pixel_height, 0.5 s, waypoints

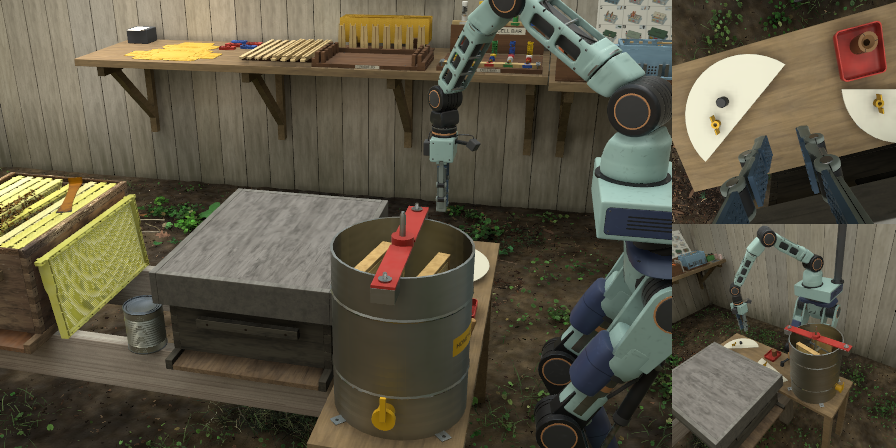R 267 766 1891, 1 100 -1, -26 -1 -97, 31. Base. Camera 1000, -1 40 92, 100 2 0

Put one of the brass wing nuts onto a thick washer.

R448218117500501501497 B500500500
